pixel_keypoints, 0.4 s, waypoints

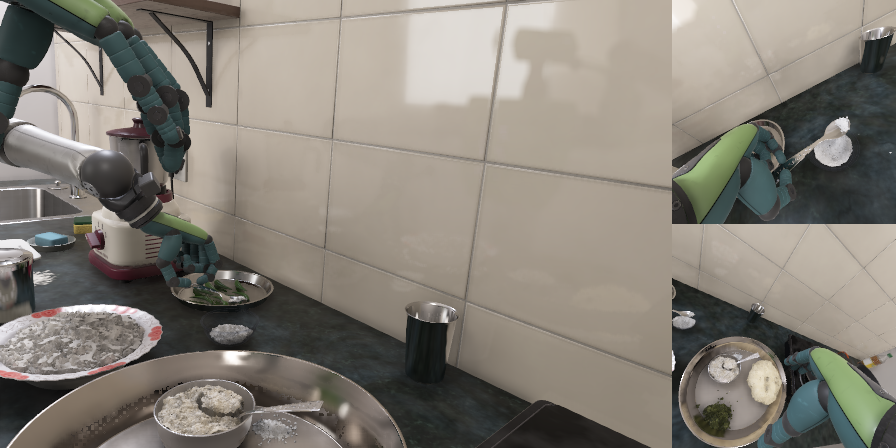R -179 -52 362, -7 97 23, 93 -2 37, 96, tips 15 -12 123, 21 106 124, 4 106 125, -13 107 122, -28 104 102. L -230 105 833, 12 99 5, -74 13 -66, 2, tips 18 -33 107, 19 -58 108, 6 -44 68, -9 -41 61, -21 -40 55. Camera 374, 7 -97 -23

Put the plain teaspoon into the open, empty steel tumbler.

R240126499 L367506317371639324381634323t500496498i501505498m500500500r500500500l500500500
